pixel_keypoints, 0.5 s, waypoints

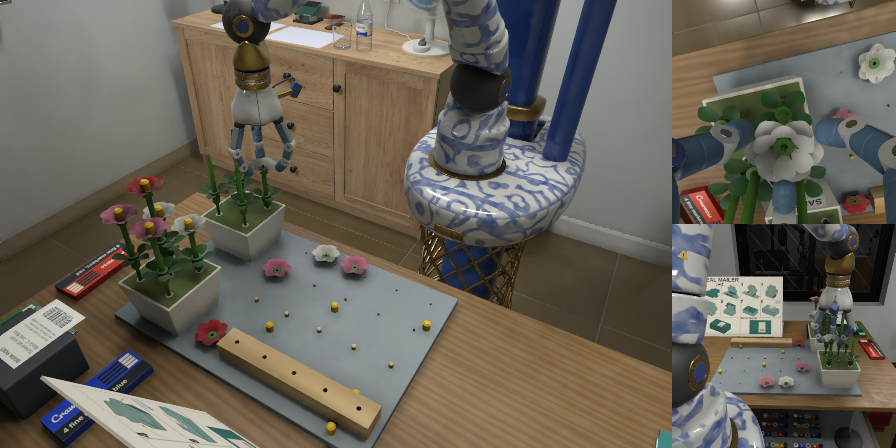R -137 -115 911, 1 80 60, 25 58 -77, 48, tips 0 -32 147, 28 16 147, -27 16 147. Base. Camera 1426, -1 -80 -60

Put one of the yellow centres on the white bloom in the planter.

R419294477424376482429403475t500498500i501501500m497501499
